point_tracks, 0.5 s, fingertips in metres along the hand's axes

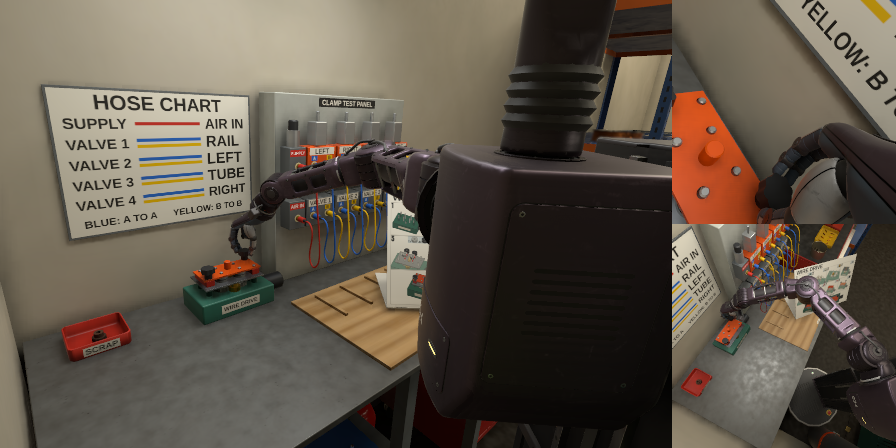R -240 68 990, -4 95 30, -88 -18 45, 29, tips 13 18 105, 20 59 105, 5 59 105, -9 33 55, -18 33 50. Base. Camera 497, 4 -95 -30
0: (241.7, 204.7, 0.954)
1: (250.3, 251.0, 0.979)
2: (236.0, 247.1, 1.001)
3 thumb: (0.013, 0.018, 0.105)
4 index: (0.020, 0.059, 0.105)
5 middle: (0.005, 0.059, 0.105)
6 ring: (-0.009, 0.033, 0.055)
7 little: (-0.018, 0.033, 0.050)
base: (0.000, 0.000, 0.000)

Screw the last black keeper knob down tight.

0: (241.4, 204.9, 0.954)
1: (244.9, 251.3, 0.977)
2: (240.9, 247.4, 1.002)
3 thumb: (0.013, 0.030, 0.102)
4 index: (0.020, 0.055, 0.104)
5 middle: (0.005, 0.054, 0.103)
6 ring: (-0.009, 0.033, 0.053)
7 little: (-0.018, 0.033, 0.048)
